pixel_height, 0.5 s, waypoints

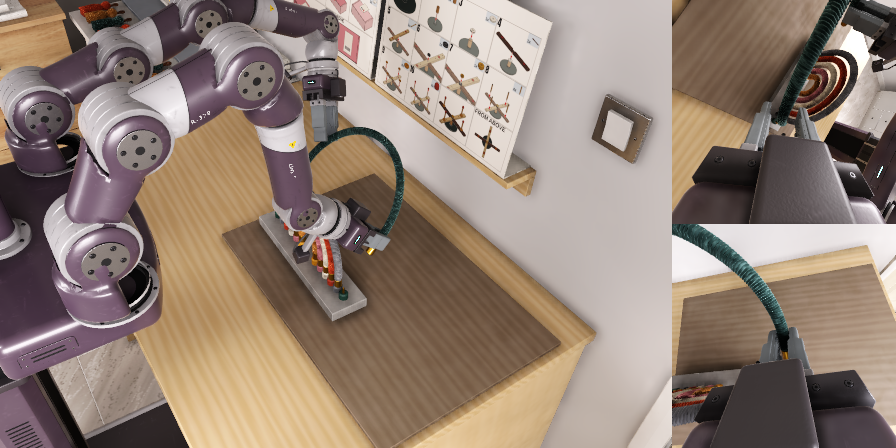R 78 802 842, 62 68 38, 54 -3 -84, 15. L -20 752 1103, 5 80 -59, -47 -50 -73, 36. Base. Camera 973, 0 67 74, 100 0 0

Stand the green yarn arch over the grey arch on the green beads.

R376237171500500500485 L325136218501500501464 B500500500
